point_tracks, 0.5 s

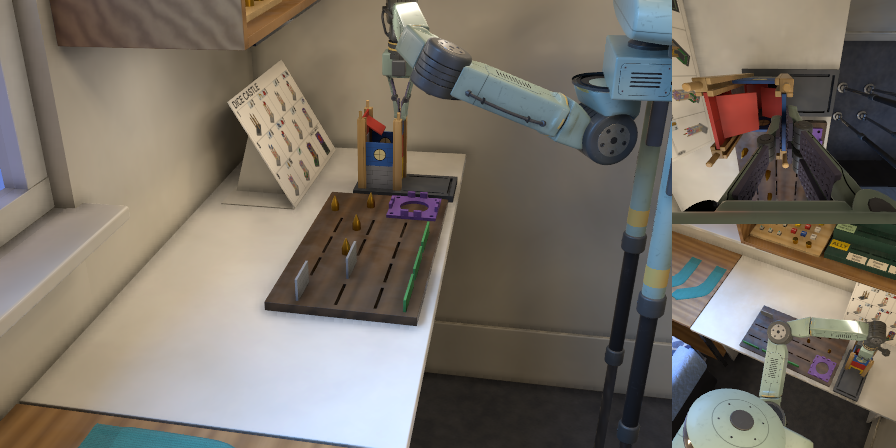R 158 -275 1881, 2 90 43, 98 7 -21, 4. Base. Camera 770, -3 -90 -43
0: (400.3, 61.8, 1.829)
1: (394.8, 110.2, 1.884)
2: (404.5, 110.6, 1.879)
base: (0.000, 0.000, 0.000)

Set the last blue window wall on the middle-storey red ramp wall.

0: (400.1, 62.4, 1.829)
1: (392.6, 110.7, 1.885)
2: (406.3, 111.3, 1.878)
